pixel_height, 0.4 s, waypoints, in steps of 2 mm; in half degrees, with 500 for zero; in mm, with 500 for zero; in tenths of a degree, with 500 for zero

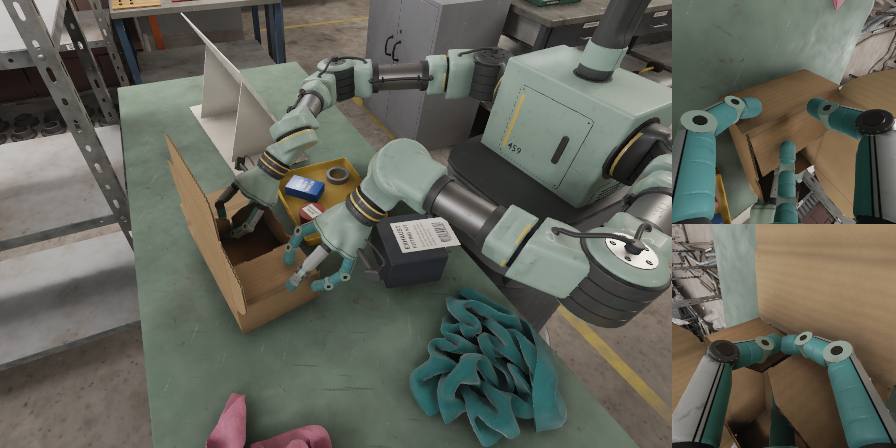R -206 576 556, -57 71 -41, 79 62 -4, 1, tips 0 -9 144, 5 1 142, -11 1 144. L -43 512 392, -60 77 -20, -33 -47 -82, 52, tips 0 33 146, 29 -17 147, -33 -14 147. Base. Camera 1460, 2 71 71, 100 -3 0

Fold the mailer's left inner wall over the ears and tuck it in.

R228233435500501503499t500510494i489496493m516496491 L297269473487510494511t500501500i502499500m493487501 B500500500
